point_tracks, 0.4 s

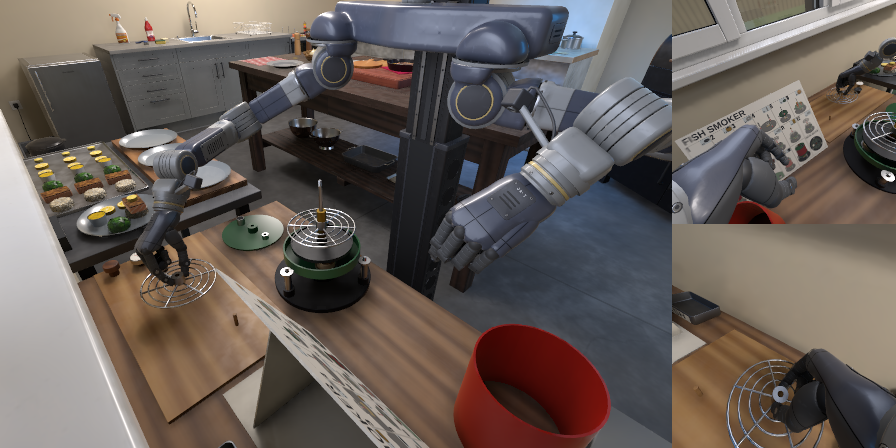R -335 109 729, 33 89 31, -60 45 -66, 8, tips 15 29 124, 16 61 125, 7 44 67, -10 40 59, -21 40 53. L 155 37 483, -19 58 79, 86 -29 41, 9, tips 15 -30 124, 15 -64 126, 6 -44 74, -10 -40 66, -21 -39 60. Base. Camera 582, 0 -83 -56
0: (146.8, 224.1, 0.692)
1: (181.1, 271.6, 0.738)
2: (168.9, 279.0, 0.720)
3: (0.015, 0.029, 0.124)
4: (0.016, 0.061, 0.125)
5: (0.007, 0.044, 0.067)
6: (-0.010, 0.040, 0.059)
7: (-0.021, 0.040, 0.053)
10: (494.0, 193.2, 0.388)
11: (454.2, 246.3, 0.489)
12: (438.9, 252.9, 0.477)
13: (0.015, -0.030, 0.124)
14: (0.015, -0.064, 0.126)
15: (0.006, -0.044, 0.074)
16: (-0.010, -0.040, 0.066)
17: (-0.021, -0.039, 0.060)
base: (0.000, 0.000, 0.000)

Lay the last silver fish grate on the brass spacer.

0: (159.7, 185.5, 0.653)
1: (195.2, 237.6, 0.701)
2: (187.1, 242.8, 0.687)
3: (0.016, 0.046, 0.119)
4: (0.018, 0.044, 0.119)
5: (0.007, 0.045, 0.063)
6: (-0.010, 0.041, 0.056)
7: (-0.021, 0.041, 0.052)
10: (494.0, 193.2, 0.388)
11: (454.3, 246.3, 0.489)
12: (438.9, 252.9, 0.477)
14: (0.016, -0.064, 0.126)
15: (0.006, -0.043, 0.073)
17: (-0.021, -0.039, 0.059)
